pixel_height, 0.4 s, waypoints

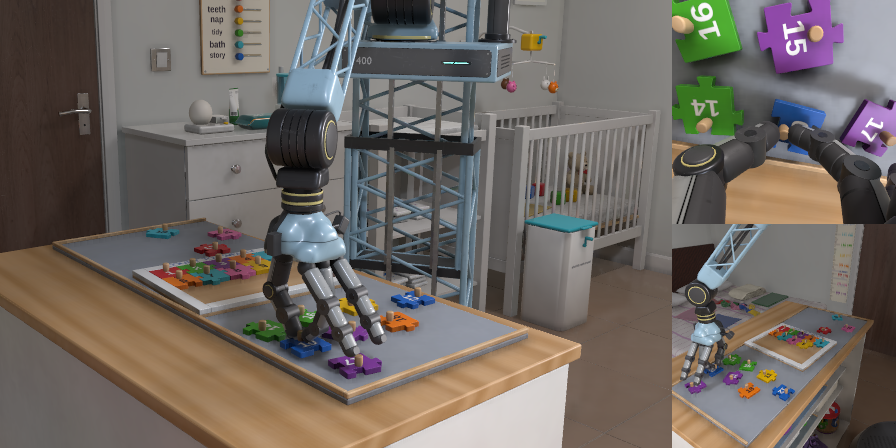R -45 434 1151, 0 100 0, 76 0 -65, 6, tips 0 -16 175, 30 118 162, 0 13 178, -30 118 162. Base. Camera 480, 0 24 97, 100 -1 0

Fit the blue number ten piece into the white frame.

R299286092500501500494t500507497i500487508m500490495r500487509 B500500500
